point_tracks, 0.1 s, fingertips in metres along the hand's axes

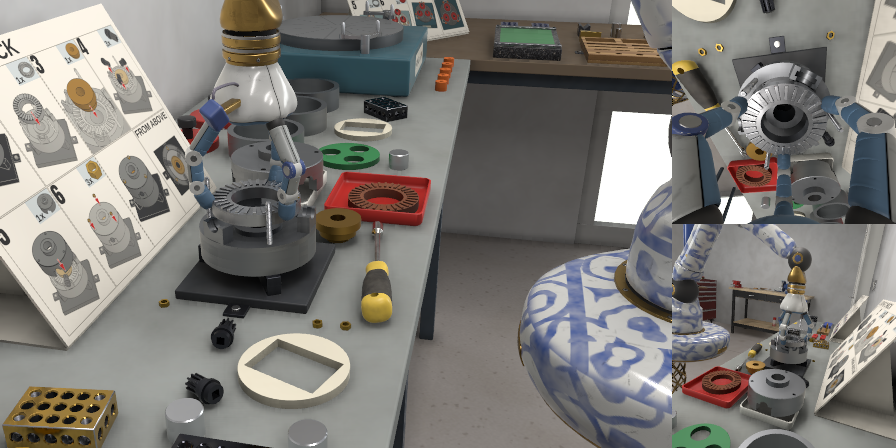R -88 -35 833, -1 91 42, -66 -33 68, 90, tips 0 -53 146, 47 27 146, -46 26 146. Base. Camera 426, 0 -91 -42
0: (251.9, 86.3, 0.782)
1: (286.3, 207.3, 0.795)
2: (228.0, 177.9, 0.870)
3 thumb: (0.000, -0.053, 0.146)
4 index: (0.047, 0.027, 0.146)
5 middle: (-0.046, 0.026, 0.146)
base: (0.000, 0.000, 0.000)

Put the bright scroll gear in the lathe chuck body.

0: (252.3, 98.0, 0.786)
1: (282.1, 216.0, 0.804)
2: (231.8, 189.7, 0.869)
3 thumb: (0.000, -0.023, 0.140)
4 index: (0.009, 0.005, 0.135)
5 middle: (-0.007, 0.004, 0.134)
